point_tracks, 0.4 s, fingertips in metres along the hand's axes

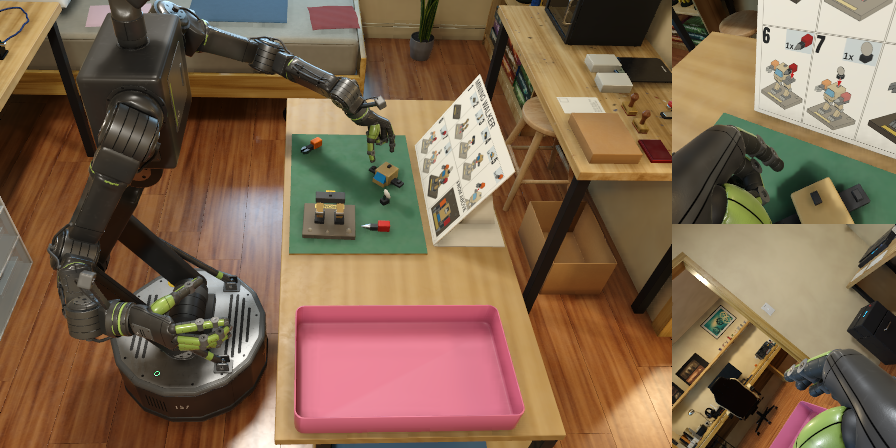R -224 140 1059, 85 -38 37, 52 56 -64, 96, tips 15 -12 123, 21 106 124, 4 106 125, -13 107 122, -28 104 102. L 133 -204 1710, 15 91 38, -65 38 -65, 51, tips 15 -1 124, 15 -92 125, 6 -43 75, -10 -40 66, -21 -39 59. Base. Camera 1963, 4 -70 -72
0: (143.1, 331.9, 1.015)
1: (196.3, 281.5, 1.096)
2: (221.7, 323.5, 1.021)
3 thumb: (0.015, -0.012, 0.123)
4 index: (0.021, 0.106, 0.124)
5 middle: (0.004, 0.106, 0.125)
6 ring: (-0.013, 0.107, 0.122)
7 little: (-0.028, 0.104, 0.102)
10: (376.2, 110.8, 1.664)
11: (373.7, 155.7, 1.687)
12: (388.7, 148.2, 1.734)
13 thumb: (0.015, -0.001, 0.124)
14 index: (0.015, -0.092, 0.125)
15 middle: (0.006, -0.043, 0.075)
16 ring: (-0.010, -0.040, 0.066)
17 little: (-0.021, -0.039, 0.059)
base: (0.000, 0.000, 0.000)

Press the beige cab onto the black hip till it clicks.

0: (143.2, 331.8, 1.015)
1: (196.3, 281.4, 1.096)
2: (221.7, 323.4, 1.021)
10: (377.0, 113.0, 1.664)
11: (374.5, 158.0, 1.687)
12: (389.5, 150.4, 1.733)
16 ring: (-0.010, -0.040, 0.067)
